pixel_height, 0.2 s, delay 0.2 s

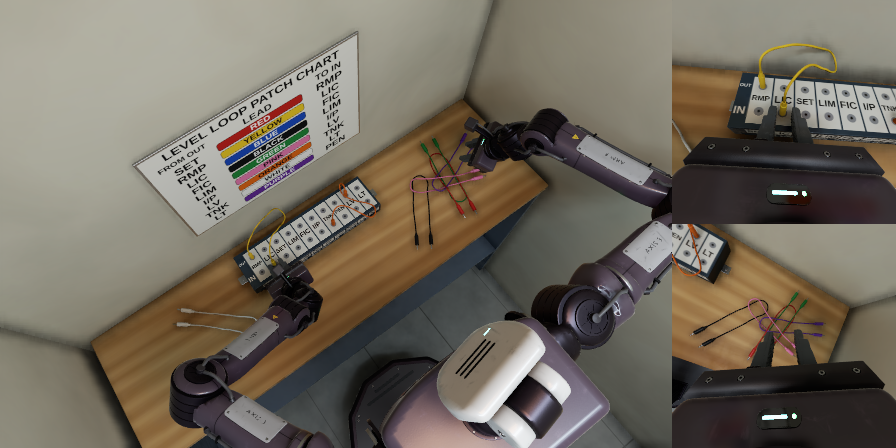R 278 1103 639, -30 87 39, 42 -25 87, 29. L -227 1248 388, -47 59 66, 82 0 58, 21. Base. Camera 1319, -5 93 38, 100 5 0

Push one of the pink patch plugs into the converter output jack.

R477148181497484454500 L278278142498504499508
